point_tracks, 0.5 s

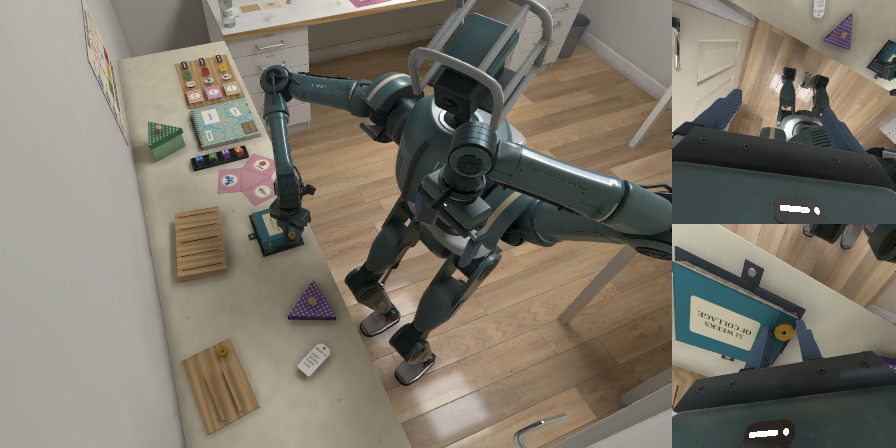R -132 31 1332, -2 62 79, 87 39 -29, 33. L 189 22 789, -2 61 79, -55 -67 50, 110. Base. Camera 1114, 2 -61 -79
0: (288.5, 207.6, 1.238)
1: (283.7, 229.7, 1.340)
2: (298.6, 236.8, 1.325)
10: (456.7, 190.3, 0.695)
11: (417.3, 211.6, 0.822)
12: (466.3, 261.1, 0.757)
base: (0.000, 0.000, 0.000)

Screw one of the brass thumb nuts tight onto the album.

0: (288.5, 207.6, 1.238)
1: (288.3, 231.9, 1.335)
2: (293.9, 234.6, 1.329)
10: (456.7, 190.2, 0.694)
11: (417.3, 211.6, 0.822)
12: (466.3, 261.1, 0.756)
